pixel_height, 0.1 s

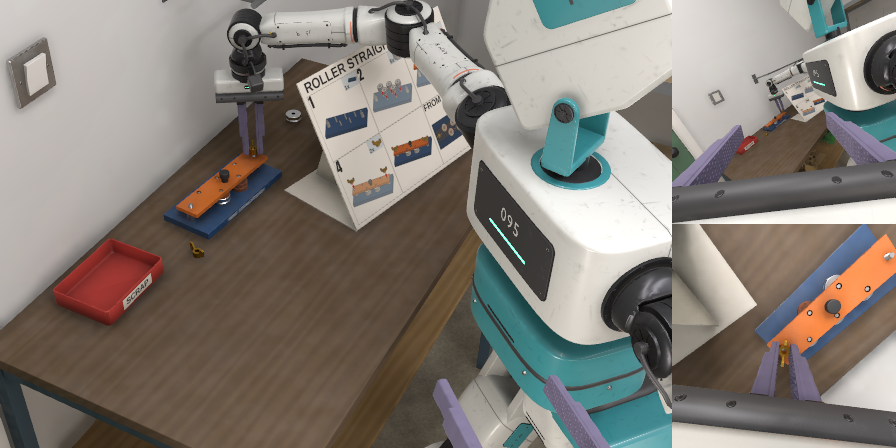R -161 1084 1575, 0 100 0, -100 0 -9, 16. L 186 810 701, -27 7 96, 94 23 25, 128. Base. Camera 1157, 0 63 78, 100 0 0

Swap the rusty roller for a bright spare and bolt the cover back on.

R252151077500533500484 L499391347500500500500 B500500500
